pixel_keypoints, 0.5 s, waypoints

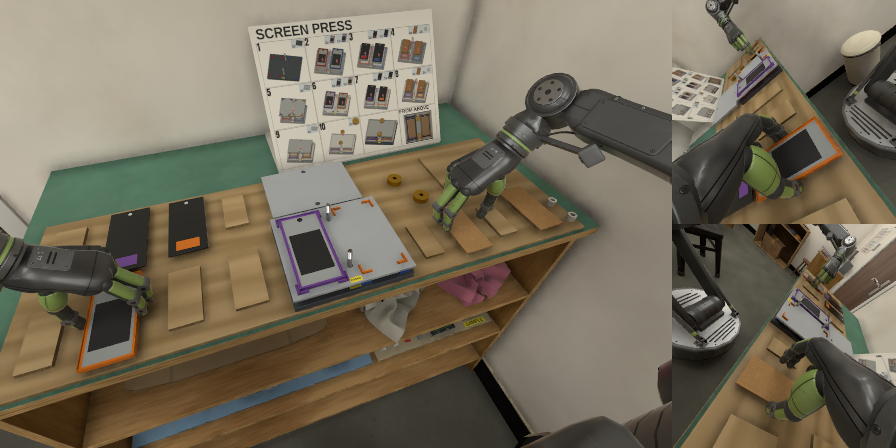R 233 -12 600, -1 70 71, -94 23 -24, 62, tips 15 8 125, 23 85 126, 6 85 125, -10 41 66, -21 39 60. L -330 132 486, 1 69 72, -95 24 -22, 67, tips 15 -5 124, 24 -87 125, 7 -87 125, -10 -41 65, -21 -39 58. Base. Head -19 46. Camera 467, 0 -69 -72

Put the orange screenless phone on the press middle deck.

R648406500644482499608496501t500501500i500500500m500500500l500500500 L211534443238627457293605451t501477499i499512500m499510499r500500496l501500496 B500500500
